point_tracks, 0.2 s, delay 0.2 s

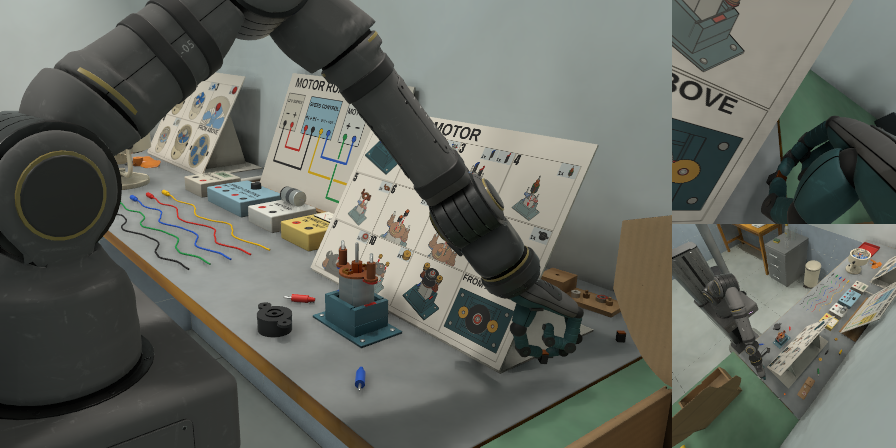R 246 159 749, 1 95 30, 100 -1 1, 0, tips 15 29 90, 16 46 92, 5 37 55. Base. Camera 411, -1 -95 -30
0: (554.2, 263.4, 0.713)
1: (535.9, 359.0, 0.749)
2: (552.9, 358.7, 0.750)
3: (0.015, 0.029, 0.090)
4: (0.016, 0.046, 0.092)
5: (0.005, 0.037, 0.055)
base: (0.000, 0.000, 0.000)

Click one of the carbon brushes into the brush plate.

0: (555.0, 259.6, 0.712)
1: (536.6, 355.5, 0.748)
2: (553.5, 355.2, 0.749)
3: (0.015, 0.035, 0.088)
4: (0.017, 0.041, 0.089)
5: (0.005, 0.038, 0.053)
